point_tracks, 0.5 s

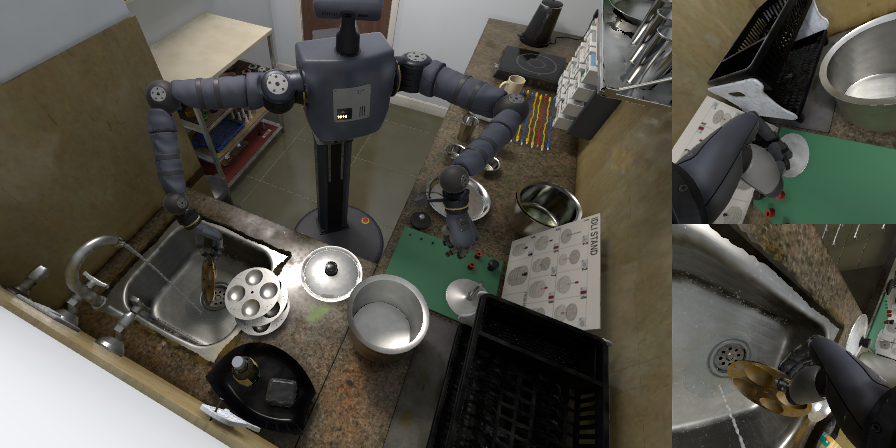R -435 117 1143, -9 98 20, 78 -6 63, 0, tips 15 41 123, 21 52 125, 6 51 125, -12 50 121, -27 57 108. L 324 82 962, -1 59 81, -34 -76 55, 0, tips 21 -44 80, 17 -48 125, 6 -44 75, -10 -40 66, -22 -39 60. Base. Camera 1028, 1 -59 -81
0: (208.1, 223.0, 1.119)
1: (204.7, 257.6, 1.136)
2: (210.7, 256.9, 1.149)
3: (0.015, 0.041, 0.123)
4: (0.021, 0.052, 0.125)
5: (0.006, 0.051, 0.125)
6: (-0.012, 0.050, 0.121)
7: (-0.027, 0.057, 0.108)
10: (460.9, 227.7, 0.865)
11: (445.9, 248.9, 0.967)
12: (449.6, 254.5, 0.956)
13: (0.021, -0.044, 0.080)
14: (0.017, -0.048, 0.125)
15: (0.006, -0.044, 0.075)
16: (-0.010, -0.040, 0.066)
17: (-0.022, -0.039, 0.060)
base: (0.000, 0.000, 0.000)

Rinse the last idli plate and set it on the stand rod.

0: (191.8, 238.6, 1.116)
1: (189.5, 272.6, 1.139)
2: (195.6, 271.6, 1.151)
3: (0.021, 0.079, 0.100)
4: (0.019, 0.030, 0.112)
5: (0.005, 0.042, 0.120)
6: (-0.011, 0.046, 0.119)
7: (-0.027, 0.058, 0.108)
10: (461.0, 227.6, 0.865)
11: (446.0, 248.8, 0.967)
12: (449.6, 254.5, 0.956)
14: (0.018, -0.048, 0.124)
15: (0.006, -0.044, 0.074)
